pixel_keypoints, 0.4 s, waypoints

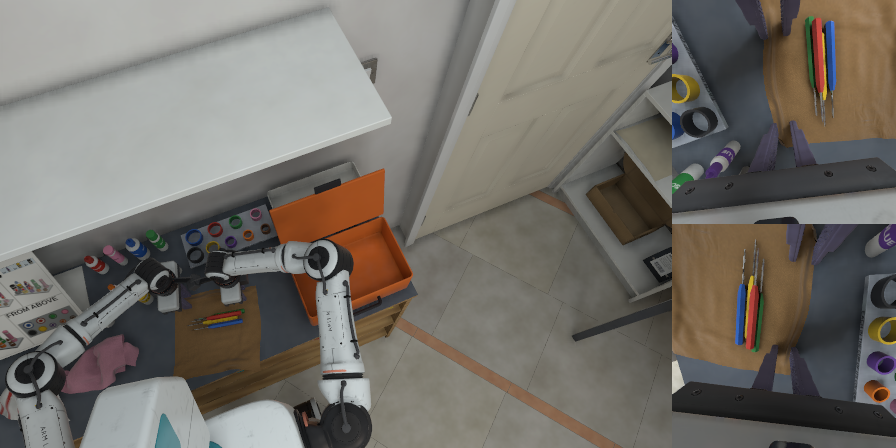R -279 203 1298, 1 40 92, -19 -90 39, 22. L -437 224 1290, 1 41 91, 19 90 -40, 23. Base. Camera 1281, -1 -40 -91

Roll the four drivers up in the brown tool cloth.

R396584502406609504404593500 L336595502351619504350604500 B500500500
